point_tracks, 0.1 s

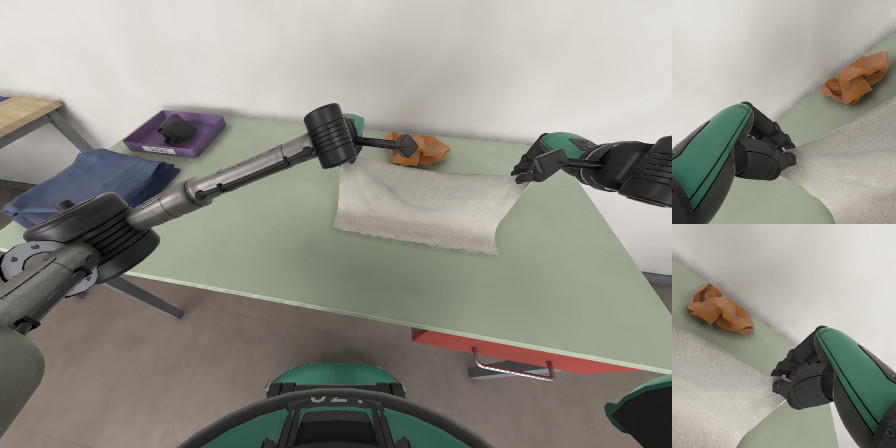R 383 -104 464, 6 28 96, 16 -95 27, 0, tips 14 37 124, 22 50 126, 2 50 126, -12 47 122, -28 49 109. L 36 -153 504, 6 29 96, -16 95 -27, 0, tips 16 -40 125, 21 -55 127, 4 -50 126, -13 -47 122, -28 -49 109. Base. Head 0 46. Camera 1289, 0 -60 -80
0: (576.3, 135.1, 0.350)
1: (520.1, 177.4, 0.462)
2: (519.5, 168.8, 0.467)
3: (0.014, 0.037, 0.124)
4: (0.022, 0.050, 0.126)
5: (0.002, 0.050, 0.126)
6: (-0.012, 0.047, 0.122)
7: (-0.028, 0.049, 0.109)
10: (351.8, 115.2, 0.389)
11: (350.3, 158.9, 0.501)
12: (351.6, 151.2, 0.506)
13: (0.016, -0.040, 0.125)
14: (0.021, -0.055, 0.127)
15: (0.004, -0.050, 0.126)
16: (-0.013, -0.047, 0.122)
17: (-0.028, -0.049, 0.109)
base: (0.000, 0.000, 0.000)
head: (0.000, 0.798)

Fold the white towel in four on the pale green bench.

0: (565.4, 141.4, 0.367)
1: (513.7, 178.5, 0.481)
2: (513.5, 170.0, 0.486)
3: (0.022, 0.081, 0.098)
4: (0.018, 0.024, 0.112)
5: (0.006, 0.037, 0.118)
10: (351.7, 121.7, 0.407)
11: (350.7, 160.6, 0.520)
12: (351.9, 152.9, 0.525)
13: (0.021, -0.084, 0.097)
14: (0.019, -0.027, 0.112)
15: (0.005, -0.035, 0.118)
16: (-0.013, -0.046, 0.122)
17: (-0.027, -0.049, 0.109)
